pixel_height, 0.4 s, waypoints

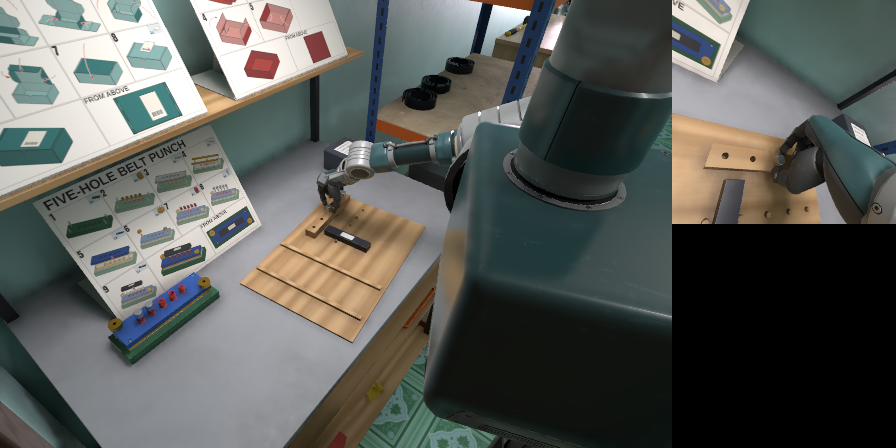R 1 685 867, 0 100 0, -61 0 80, 13, tips 15 27 124, 15 66 125, 6 44 74, -9 40 66, -21 39 60. Base. Camera 736, 2 66 75, 100 -3 0

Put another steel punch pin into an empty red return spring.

R328204051500500500489t500507500i501490500m500500500r500500500l500500500 B500500500
